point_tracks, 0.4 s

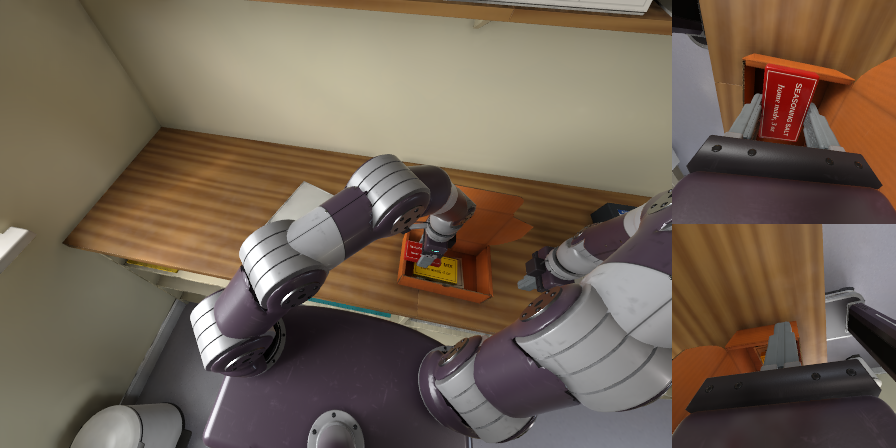R 481 155 672, 1 52 85, -25 83 -51, 0. L 248 82 751, -1 53 85, 25 -82 51, 57. Base. Head 12 58. Camera 795, 0 -53 -85
0: (559.0, 265.7, 0.570)
1: (524.7, 280.4, 0.677)
2: (525.6, 287.9, 0.667)
10: (437.2, 230.6, 0.649)
11: (424.0, 240.2, 0.770)
12: (421.9, 264.3, 0.731)
base: (0.000, 0.000, 0.000)
head: (0.207, 1.006)

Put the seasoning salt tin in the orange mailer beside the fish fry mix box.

0: (559.0, 265.7, 0.570)
1: (524.7, 280.4, 0.678)
2: (525.6, 287.9, 0.667)
10: (454.8, 232.6, 0.655)
11: (439.3, 243.1, 0.775)
12: (438.1, 264.3, 0.740)
